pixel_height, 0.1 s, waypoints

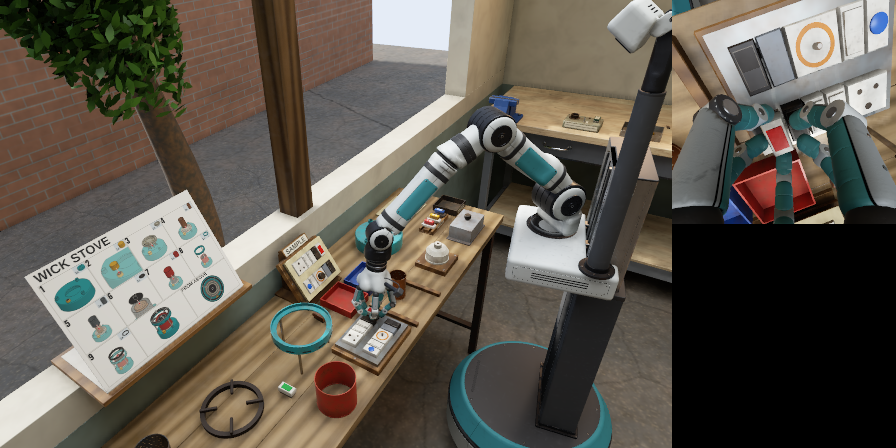R 56 992 1043, -10 98 -15, -96 -6 29, 38, tips 0 -30 146, 21 -7 143, 13 17 143, -17 24 146, -23 -8 144. Base. Camera 1056, -3 54 84, 100 5 0

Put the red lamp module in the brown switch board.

R371311059500500500486t500506497i500500500m500500500r504491496l503501498 B500500500
